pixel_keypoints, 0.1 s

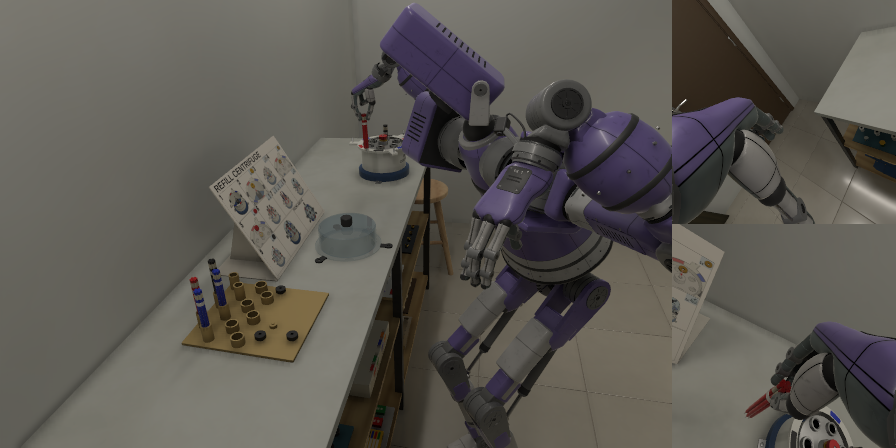R 93 -359 1682, 7 89 45, -88 -16 45, 9, tips 15 33 124, 24 57 126, 6 58 125, -10 43 56. L 228 49 733, 7 89 45, 75 -35 56, 96, tips 15 12 123, 21 -106 124, 4 -106 125, -13 -107 122. Base. Camera 731, -7 -89 -45

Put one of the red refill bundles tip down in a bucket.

R533278525537332526532331524t502518494i498490496m500492496r500500500 L662434500 B500500500
